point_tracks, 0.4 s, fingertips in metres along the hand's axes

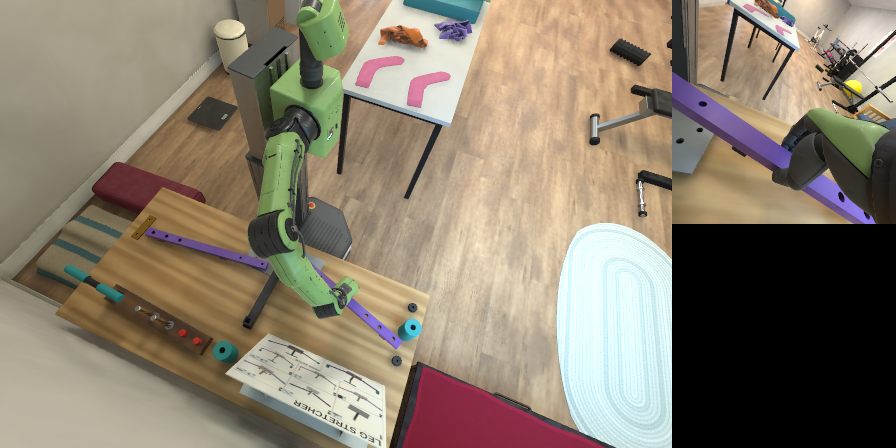R 18 241 1081, -8 49 87, 64 -64 42, 24, tips 14 27 125, 20 65 125, 5 66 126, -12 66 121. Base. Camera 1139, 5 -48 -88
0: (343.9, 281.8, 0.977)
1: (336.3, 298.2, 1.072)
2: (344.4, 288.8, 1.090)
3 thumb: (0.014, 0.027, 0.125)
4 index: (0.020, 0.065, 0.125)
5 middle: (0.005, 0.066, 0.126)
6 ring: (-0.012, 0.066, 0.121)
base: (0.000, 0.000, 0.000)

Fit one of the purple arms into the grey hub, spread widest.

0: (342.9, 281.5, 0.976)
1: (337.2, 296.1, 1.075)
2: (342.6, 289.8, 1.087)
3 thumb: (0.015, 0.062, 0.111)
4 index: (0.020, 0.046, 0.117)
5 middle: (0.005, 0.055, 0.122)
6 ring: (-0.011, 0.061, 0.120)
